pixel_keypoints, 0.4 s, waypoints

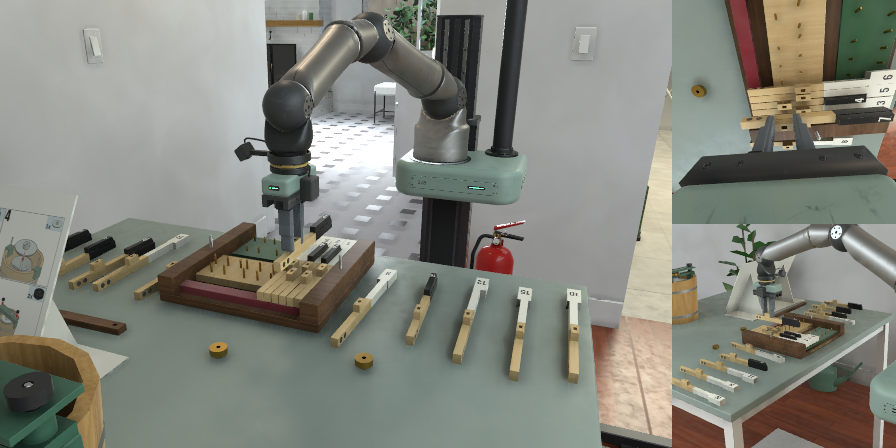R -73 27 920, 1 94 34, 37 -32 87, 25. Base. Camera 464, 0 -94 -34

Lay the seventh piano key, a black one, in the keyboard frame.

R428433526427538531435528519 B500500500
